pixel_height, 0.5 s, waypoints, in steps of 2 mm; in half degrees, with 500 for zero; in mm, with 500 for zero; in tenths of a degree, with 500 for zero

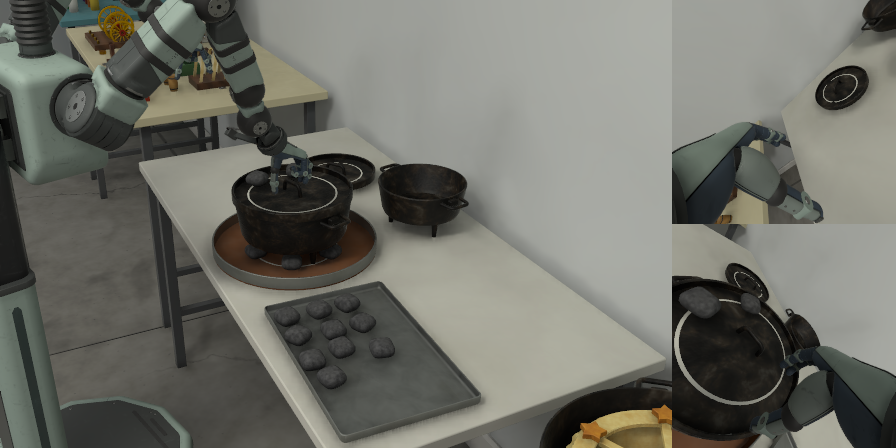R -101 722 1578, 1 100 0, 72 -1 70, 68, tips 12 -1 104, 20 79 105, 5 79 105, -8 34 56. L -383 624 2080, 0 100 1, -77 1 -64, 81, tips 12 10 103, 20 -88 105, 5 -90 106, -9 -34 55. Base. Camera 1675, 0 46 89, 100 0 0

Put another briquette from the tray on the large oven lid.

R326226462500532500499t500501500i500499500m500499500r500500500 L193072526t500500500i500499500m500500500r500500500 B500500500
